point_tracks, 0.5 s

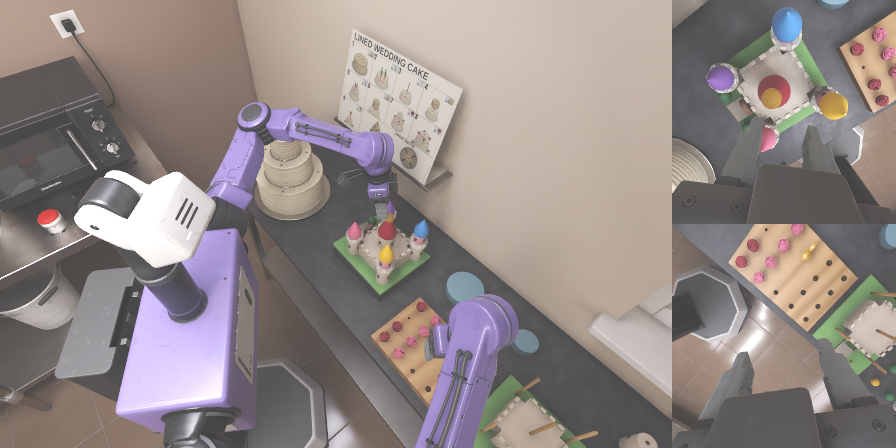R 219 250 715, 3 50 87, 100 0 -3, 67. L 128 -44 1002, 20 60 77, -10 80 -60, 42. Base. Camera 1073, -2 -61 -79
0: (464.9, 337.4, 0.611)
1: (425.0, 351.4, 0.716)
2: (470.3, 351.7, 0.713)
10: (377.3, 175.8, 0.909)
11: (381.7, 215.6, 0.983)
12: (382.3, 198.1, 1.020)
base: (0.000, 0.000, 0.000)

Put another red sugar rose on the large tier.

0: (465.0, 337.3, 0.611)
1: (425.1, 351.3, 0.716)
2: (470.3, 351.6, 0.714)
10: (413.5, 234.8, 0.891)
11: (416.6, 270.7, 0.965)
12: (414.6, 250.7, 1.002)
